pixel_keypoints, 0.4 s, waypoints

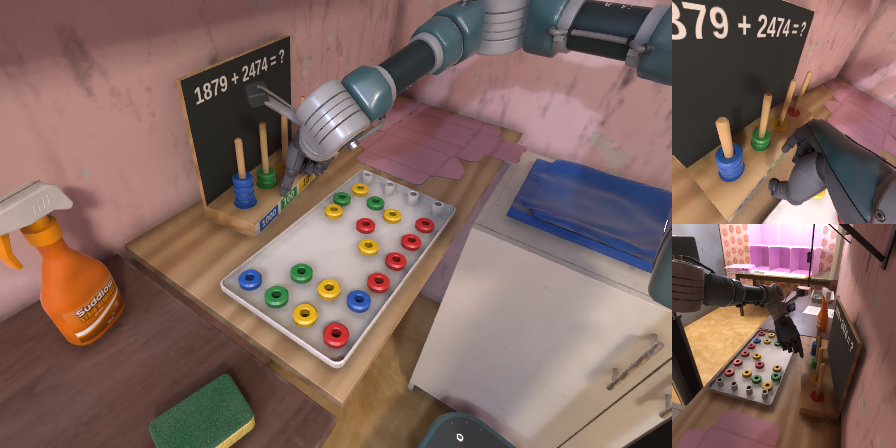R -86 -80 663, -43 65 63, 13 -65 75, 27, tips 14 18 124, 15 76 126, 6 44 74, -10 40 66, -21 39 59. Camera 457, 6 -76 -65

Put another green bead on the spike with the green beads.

R501461316466564324469527341t500500500i500500500m500500499r500500500l500500501
